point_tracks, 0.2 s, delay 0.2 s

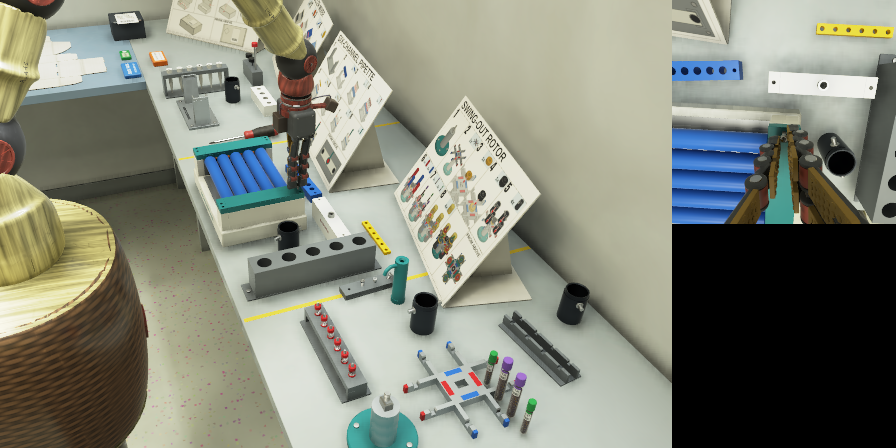R -91 -103 1416, -5 80 60, 47 55 -70, 8. Base. Camera 886, 3 -81 -59
0: (294.8, 128.6, 1.345)
1: (291.6, 173.5, 1.426)
2: (296.9, 179.7, 1.407)
base: (0.000, 0.000, 0.000)

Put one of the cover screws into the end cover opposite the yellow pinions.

0: (294.9, 133.4, 1.351)
1: (292.0, 178.0, 1.432)
2: (296.9, 183.9, 1.414)
